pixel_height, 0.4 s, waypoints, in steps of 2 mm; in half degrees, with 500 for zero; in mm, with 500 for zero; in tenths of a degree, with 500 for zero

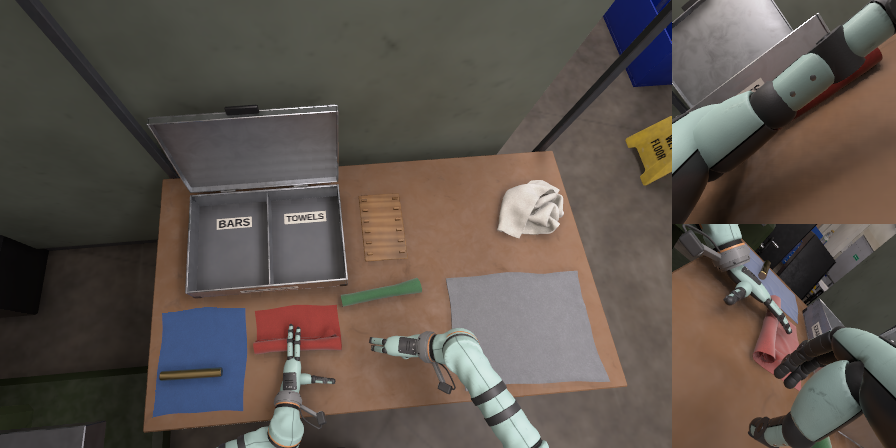R 123 974 40, -24 97 5, -96 -24 17, 40, tips 13 13 104, 18 65 106, 4 65 105. L -85 1071 25, 16 86 48, 16 46 -88, 81, tips 103 -4 28, 23 -121 81, 3 -127 88. Base. Camera 1891, 0 94 35, 100 0 0

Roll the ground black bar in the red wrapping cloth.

R384347459500500500501t500500500i500501499m500500499 L301355408498500499500t500501499i500500500m503496495 B500500500
